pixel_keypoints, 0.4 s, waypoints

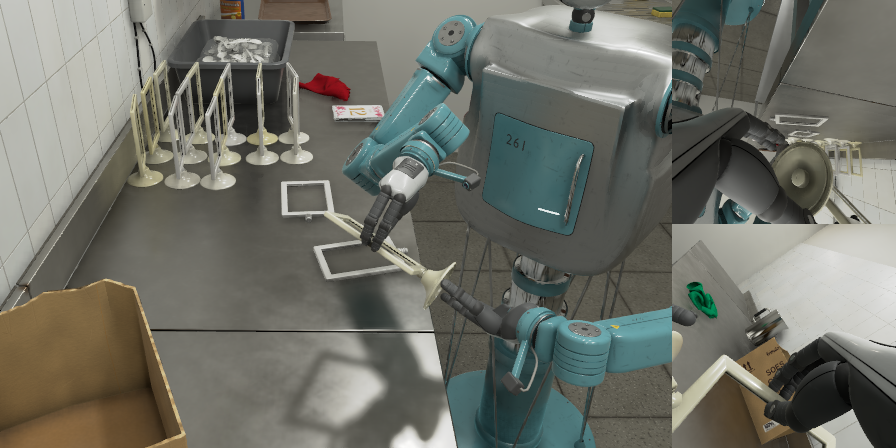R 59 25 996, -46 88 16, -36 -1 -93, 9, tips 15 34 124, 24 58 125, 7 58 124. L 175 104 1010, -81 -52 28, -19 -23 -96, 96, tips 15 12 123, 21 -104 125, 4 -106 125. Camera 767, 1 -85 -52

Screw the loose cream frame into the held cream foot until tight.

R575418500539522496536523504t502517494i499492497m499494498 L680662502595628519627569489t500500500i500499499m500500500
